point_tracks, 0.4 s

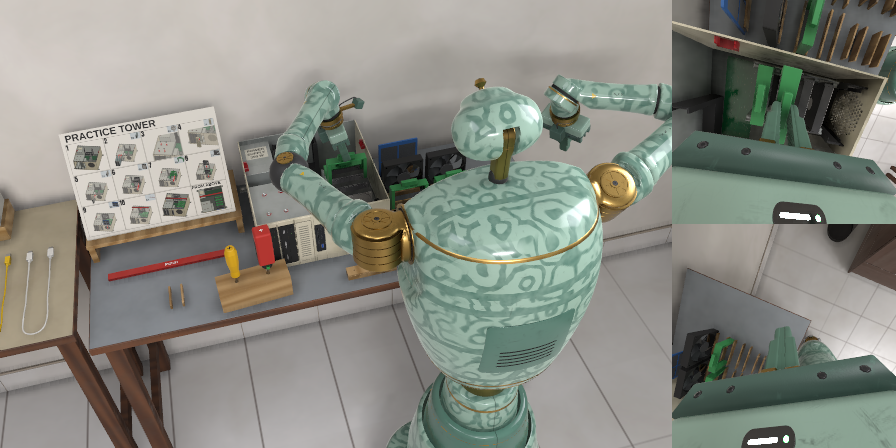R 583 -201 1798, 27 48 84, 75 44 -50, 0. L 25 -191 1941, 29 64 72, 23 68 -70, 11. Base. Camera 2238, -6 -71 -70
0: (563.8, 115.6, 1.698)
1: (560.3, 142.6, 1.803)
2: (567.4, 145.6, 1.793)
10: (331.3, 121.4, 1.855)
11: (345.4, 157.1, 1.930)
12: (342.7, 150.3, 1.951)
base: (0.000, 0.000, 0.000)

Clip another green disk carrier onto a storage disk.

0: (563.7, 115.6, 1.698)
1: (560.2, 142.6, 1.803)
2: (567.4, 145.7, 1.793)
10: (332.2, 134.0, 1.884)
11: (345.6, 167.5, 1.963)
12: (343.9, 163.1, 1.977)
